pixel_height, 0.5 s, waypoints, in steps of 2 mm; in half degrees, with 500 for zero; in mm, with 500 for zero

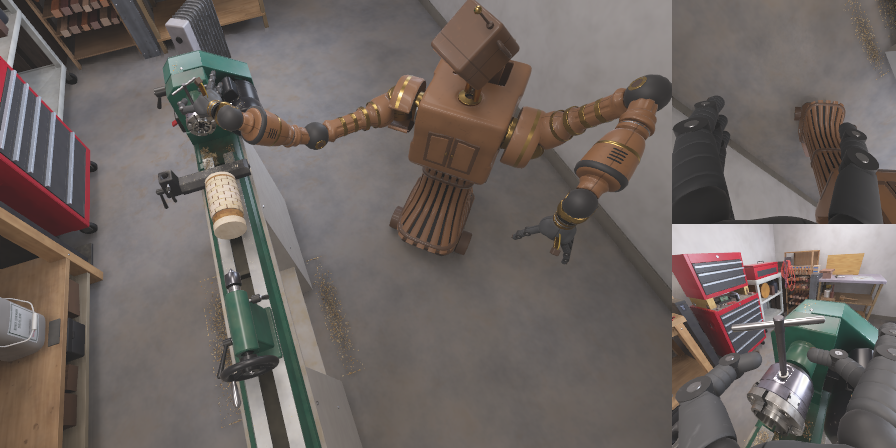R -536 833 992, -71 17 68, 69 -2 73, 47, tips 0 -33 130, 23 101 131, 0 32 132, -23 103 129. L 564 1065 513, 0 100 0, -89 0 45, 126, tips 0 76 145, 23 -74 147, 0 -74 147, -23 -74 147. Camera 1682, -6 87 50, 100 6 0

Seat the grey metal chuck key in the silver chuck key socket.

R203102430500500500502t500499500i500501499m500501500r500498501 L541244308
